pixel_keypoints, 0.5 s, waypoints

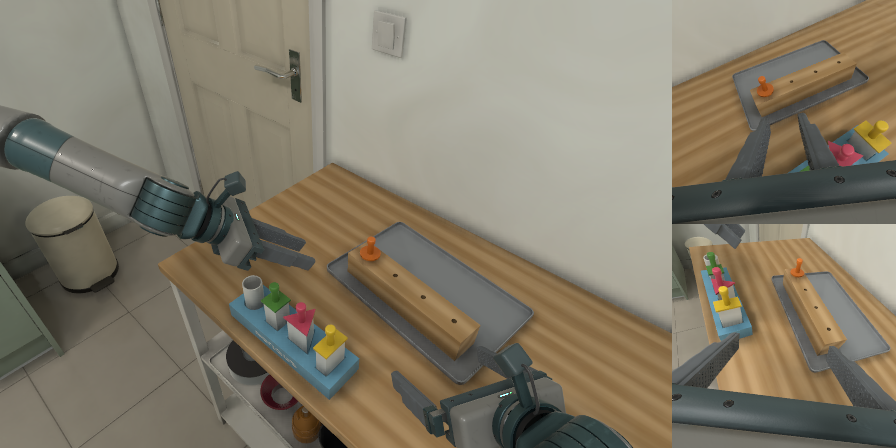R 155 210 626, -24 -2 97, 95 -19 24, 128. L -62 53 782, 71 30 64, 38 61 -70, 41. Camera 719, 1 -76 -65

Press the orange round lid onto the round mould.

R654766501558736499650693502 L486488595534522604515495598
